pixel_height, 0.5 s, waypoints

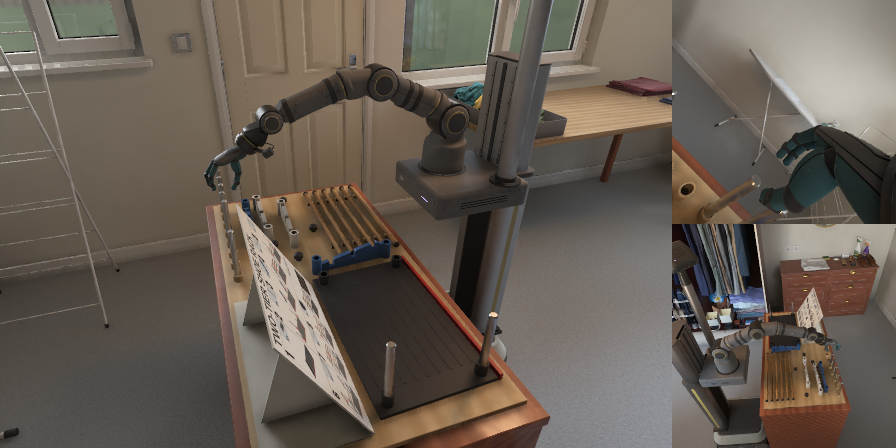R -311 501 1040, -20 98 -6, -93 -21 -31, 40, tips 12 13 104, 20 65 105, 6 65 105. Base. Camera 704, -1 51 86, 100 2 0

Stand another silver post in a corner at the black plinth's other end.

R225212123500501500494t500503501i500498500m500498500 B500500500
